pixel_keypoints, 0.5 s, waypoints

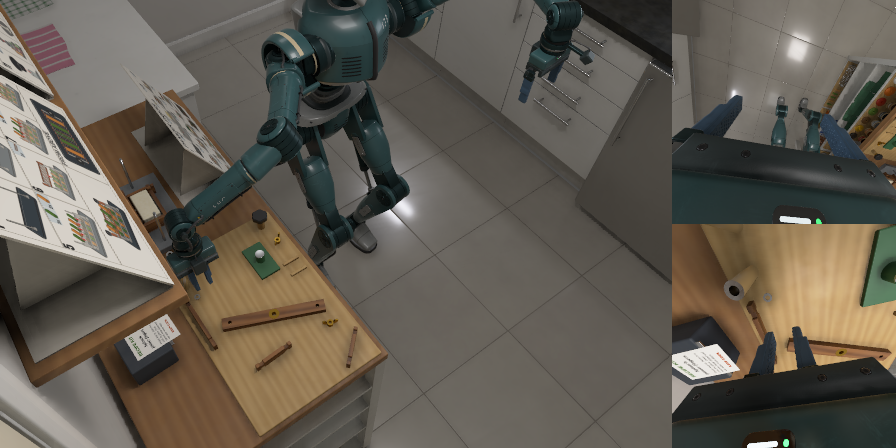R -338 147 1493, 9 69 72, 81 -47 35, 24. L 518 -351 1506, -1 59 81, -76 53 -39, 110. Base. Camera 1403, 1 -59 -81

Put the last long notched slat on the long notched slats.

R354539500359592500374579500 L714238500684312500715280500 B587454500
